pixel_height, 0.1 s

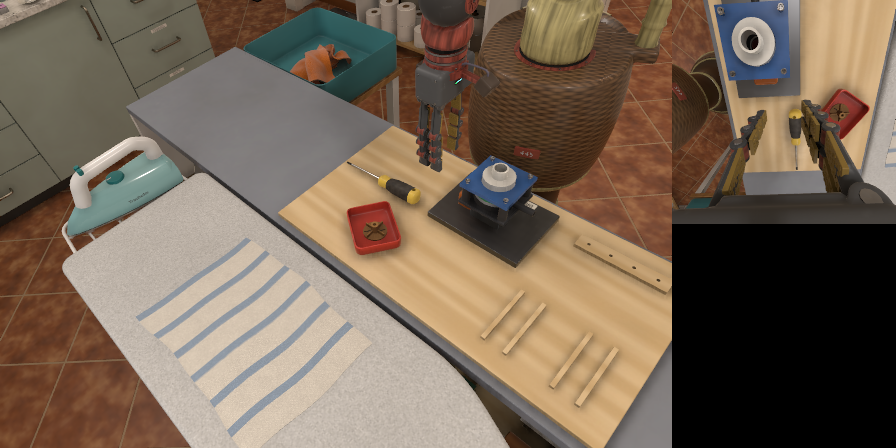R 126 584 676, 2 100 -1, -72 1 -70, 52. Camera 747, -9 75 66, 99 12 0

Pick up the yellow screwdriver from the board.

R415157127501500501500
